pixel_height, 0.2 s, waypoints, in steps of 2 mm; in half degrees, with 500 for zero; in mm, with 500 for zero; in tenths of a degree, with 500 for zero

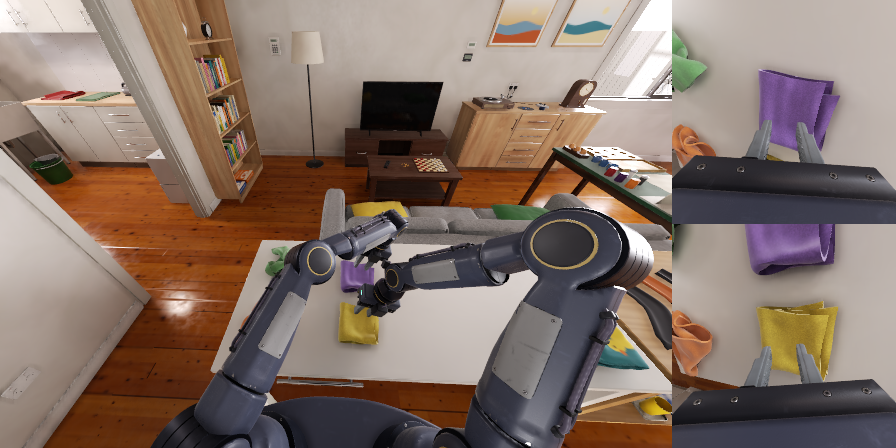R 84 662 340, -36 93 9, 93 36 -3, 32. L 94 661 517, -36 93 2, 93 36 -4, 32. Base. Camera 1596, 0 66 75, 100 0 0

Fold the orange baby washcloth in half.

R363308473501500500500 L354261477500500500500 B500500500
